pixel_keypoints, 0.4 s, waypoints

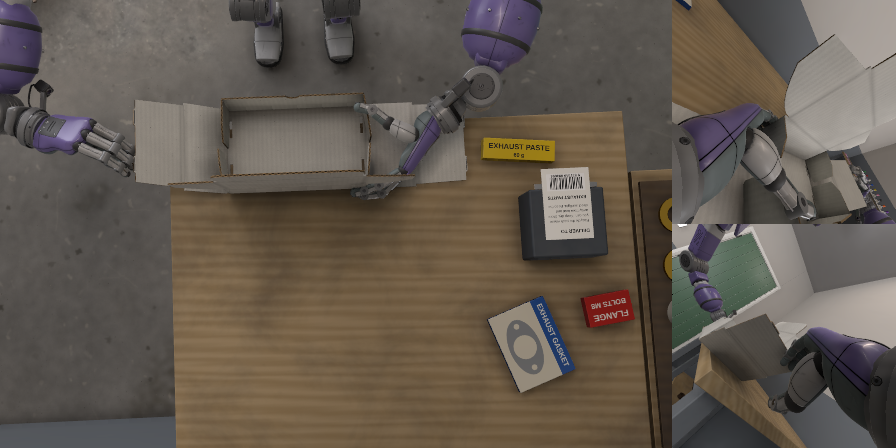R -341 -101 1209, 74 52 42, 55 -11 -83, 51, tips 15 14 124, 21 79 125, 4 80 125, -12 80 122. L 34 -119 1213, -100 -4 7, 3 -99 -12, 96, tips 21 22 117, 21 -114 119, 4 -114 121, -13 -116 116. Base. Camera 2057, -1 -10 -99

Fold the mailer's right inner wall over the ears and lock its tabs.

R232339499291409497304398500t500500500i500500500m501499500r500500500 L592394503520337503517443502t494499500i500502500m500500500r500499500 B500500500
